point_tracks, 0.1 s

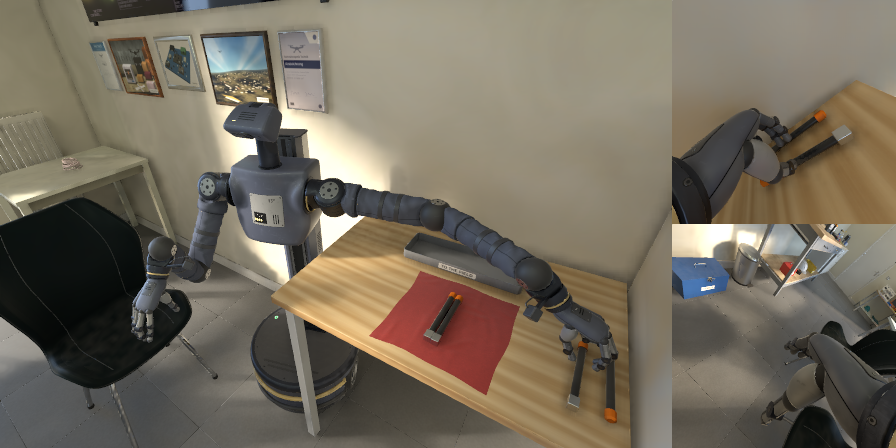R -516 294 1000, 6 85 52, -31 51 -80, 96, tips 15 -12 123, 21 106 124, 4 106 125, -13 107 122, -28 104 102. L 552 301 746, 22 89 40, -76 -10 64, 28, tips 15 -25 125, 24 -69 125, 6 -68 126, -10 -40 66, -21 -39 59. Base. Camera 734, -6 -85 -52
0: (147.7, 291.4, 0.938)
1: (175.2, 307.7, 1.047)
2: (147.0, 336.7, 0.954)
3: (0.015, -0.012, 0.123)
4: (0.021, 0.106, 0.124)
5: (0.004, 0.106, 0.125)
6: (-0.013, 0.107, 0.122)
7: (-0.028, 0.104, 0.102)
10: (587.5, 316.3, 0.699)
11: (570.3, 354.6, 0.762)
12: (597.1, 362.3, 0.731)
13: (0.015, -0.025, 0.125)
14: (0.024, -0.069, 0.125)
15: (0.006, -0.068, 0.126)
16: (-0.010, -0.040, 0.066)
17: (-0.021, -0.039, 0.059)
base: (0.000, 0.000, 0.000)

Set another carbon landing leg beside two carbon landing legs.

0: (147.7, 291.4, 0.938)
1: (175.2, 307.7, 1.047)
2: (147.1, 336.8, 0.954)
10: (586.1, 324.2, 0.708)
11: (569.1, 361.4, 0.771)
12: (595.6, 369.3, 0.740)
17: (-0.022, -0.039, 0.060)
base: (0.000, 0.000, -0.001)
